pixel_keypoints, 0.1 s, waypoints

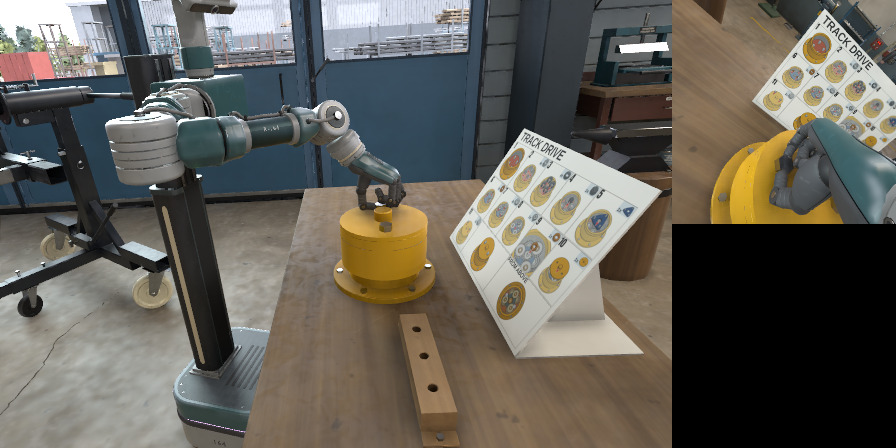R 96 -28 861, 6 91 40, 100 -7 -1, 9, tips 17 30 107, 18 63 108, 6 44 74, -10 40 66, -21 39 59. Base. Camera 453, -6 -91 -40

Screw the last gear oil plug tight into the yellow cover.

R542398501539480501548479501t500504497i500496497m500500499r500500500l500500500 B500500500
